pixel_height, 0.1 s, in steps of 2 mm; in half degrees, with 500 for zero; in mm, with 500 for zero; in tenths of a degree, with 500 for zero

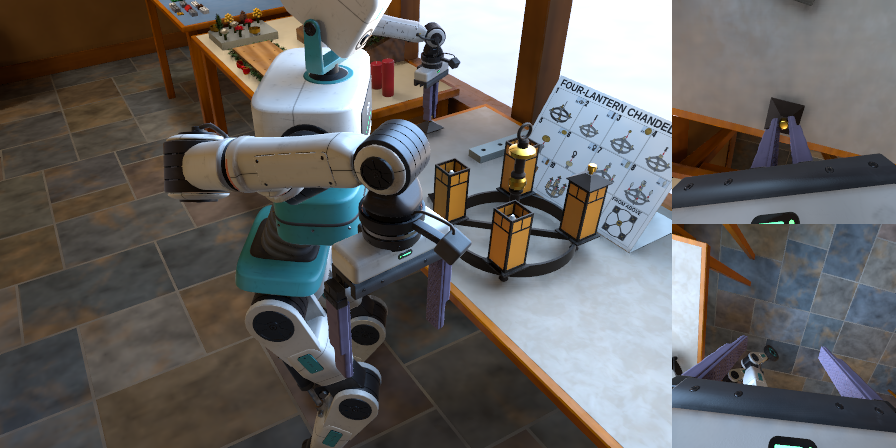R 40 557 519, 0 100 0, -85 0 -53, 128. L 256 865 1765, 0 100 0, -63 0 -78, 16. Base. Camera 1701, -3 59 81, 100 5 0

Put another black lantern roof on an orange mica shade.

R390339572 L429106434500500500484 B500500500
